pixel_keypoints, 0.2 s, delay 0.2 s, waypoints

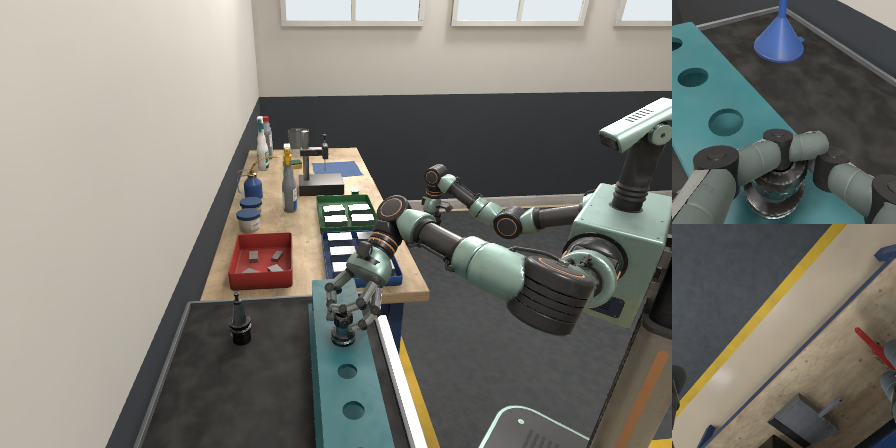R 377 25 1647, 0 90 44, -64 34 -69, 126, tips 0 -75 146, 12 74 147, -12 74 147. L 8 172 758, -51 79 -35, -81 -31 49, 4, tips 0 16 145, 12 17 132, -12 -26 146. Camera 1594, 0 -90 -44

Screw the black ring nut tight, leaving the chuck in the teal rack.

R595467500600499500583518500 L534564508500641509507647513t500473486i500495505m500522493
